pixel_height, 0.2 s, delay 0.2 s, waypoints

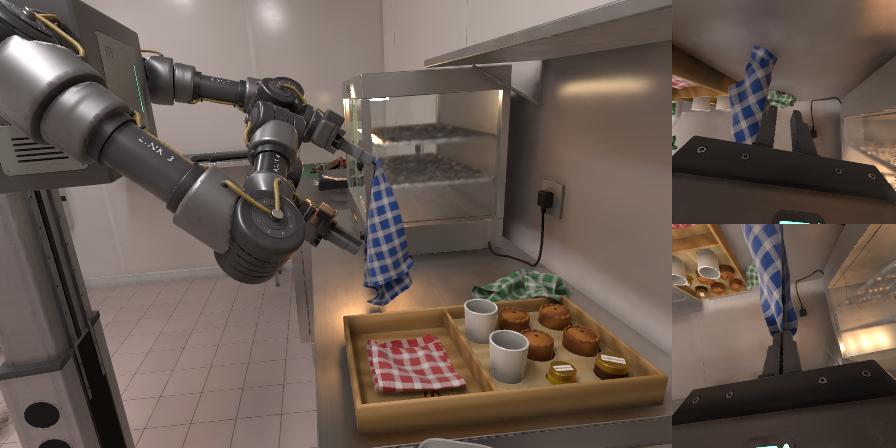R 53 123 812, 83 54 14, -17 0 98, 2. L 21 335 888, 82 56 -14, 28 -17 94, 20. Base. Camera 456, -2 30 95, 100 7 0

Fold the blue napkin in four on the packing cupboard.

R365168309500500500501 L346243114488494504513 B500500500
